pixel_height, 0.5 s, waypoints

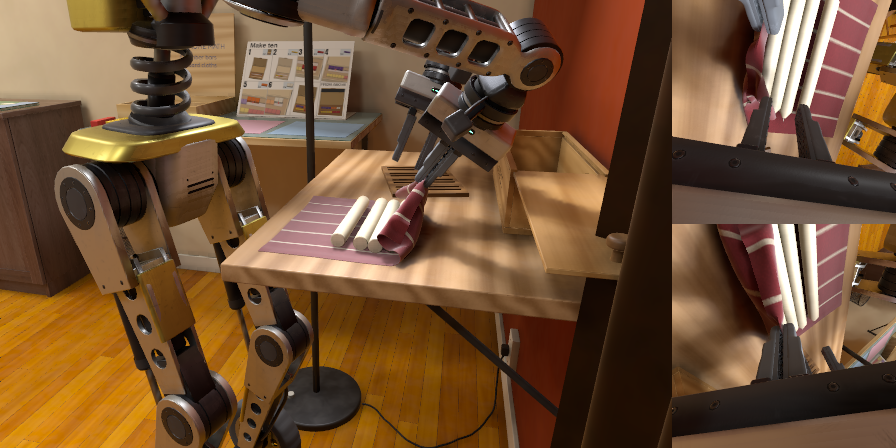R 127 182 674, -41 79 45, -81 -55 20, 2. L 114 176 760, -38 90 -20, -91 -34 22, 27. Base. Camera 271, 0 35 94, 100 1 0

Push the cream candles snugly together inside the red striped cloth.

R426175090500500500498 L363178069518506461500 B500500500
